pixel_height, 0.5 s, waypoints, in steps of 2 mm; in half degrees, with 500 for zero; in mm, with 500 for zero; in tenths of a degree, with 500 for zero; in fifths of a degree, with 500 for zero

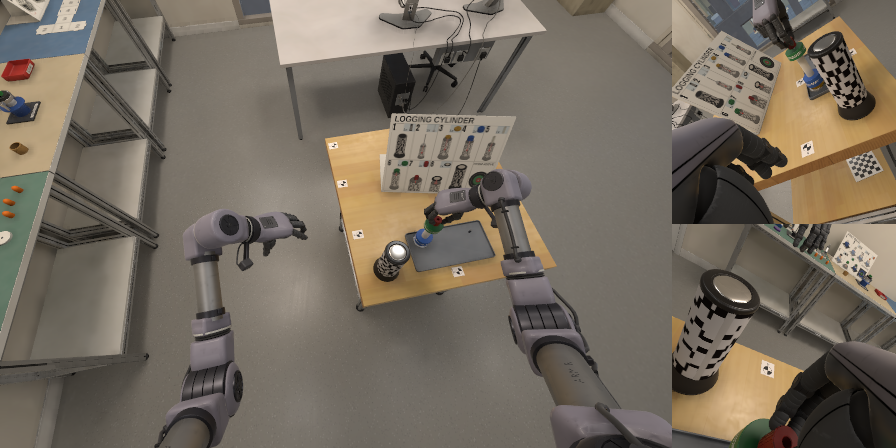R 318 737 342, 1 100 -1, -99 1 16, 16, tips 15 32 123, 22 61 124, 5 64 124, -11 40 59, -27 38 54. L -145 698 254, 0 100 0, -87 0 -49, 96, tips 15 12 123, 26 -105 124, 5 -106 125, -16 -106 122, -40 -102 103. Base. Head -11 66. Camera 1802, 0 91 41, 100 0 0

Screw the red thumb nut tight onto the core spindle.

R436220531501623500485t504531486i499487495m500483492r500502496l500502497 L284242552500500500500t500500500i500500500m500500500 B500500500
